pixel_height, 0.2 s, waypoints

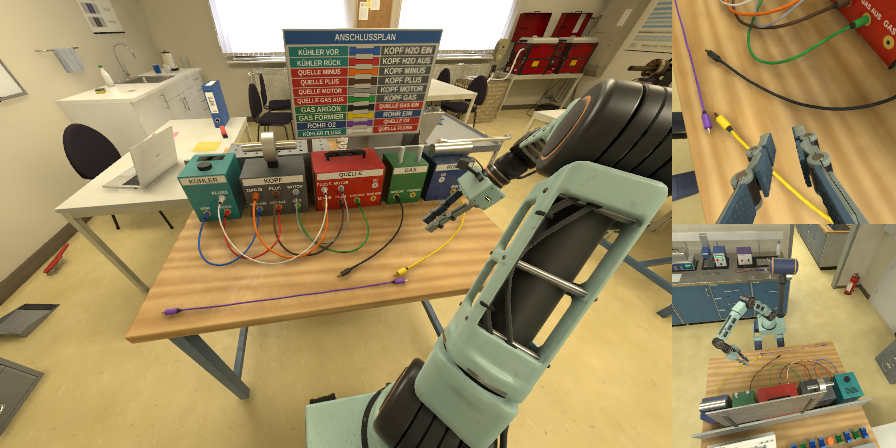R 285 434 505, -56 83 7, 5 -5 100, 25. Base. Head -9 41. Camera 547, 0 66 75, 100 0 0

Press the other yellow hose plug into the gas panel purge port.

R426226114498481500500 E501500
